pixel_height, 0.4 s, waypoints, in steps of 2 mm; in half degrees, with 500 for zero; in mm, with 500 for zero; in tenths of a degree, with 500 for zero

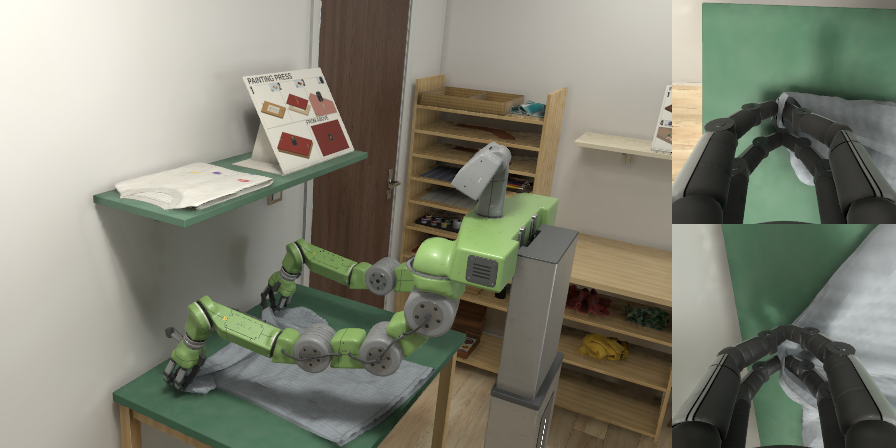R -171 1020 2026, -37 91 21, 79 42 -45, 0, tips 18 -2 147, 18 7 148, -18 6 148, -18 -8 148. L -380 1020 1555, -33 93 19, 50 0 87, 0, tips 16 3 147, 18 -13 148, -18 -6 147, -18 3 147. Base. Camera 1854, 2 33 94, 100 -5 0

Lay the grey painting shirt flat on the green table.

R270307417500500500501t500532477i500455463m500453461r500547462 L178383412500500500534t502524499i500485499m500480500r500523499 B500500500
